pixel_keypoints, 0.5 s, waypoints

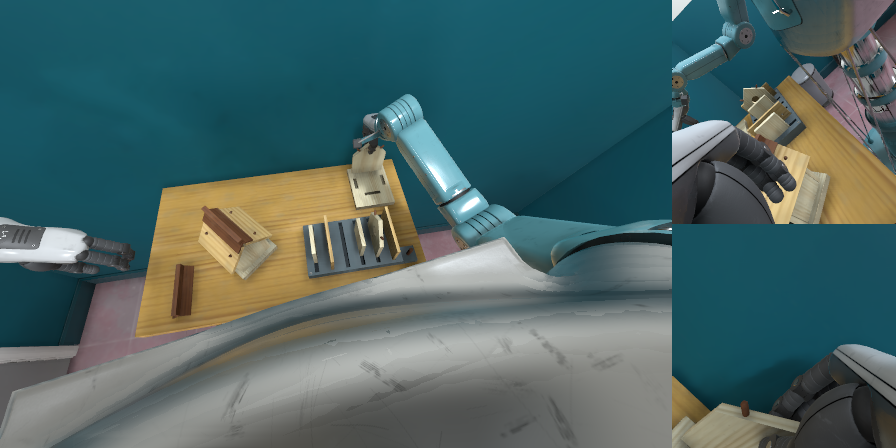R 99 -225 692, 2 40 92, -18 -90 40, 5, tips 15 36 124, 21 56 125, 4 56 125. L -409 75 422, 0 44 90, -98 18 -8, 38, tips 15 -20 124, 21 -73 125, 4 -73 125. Base. Camera 651, 0 -44 -90

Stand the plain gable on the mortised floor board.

R538335500534391500532377504t500499500i500501500m500501500 L193525499253567499290556500t500500500i500499500m500500500
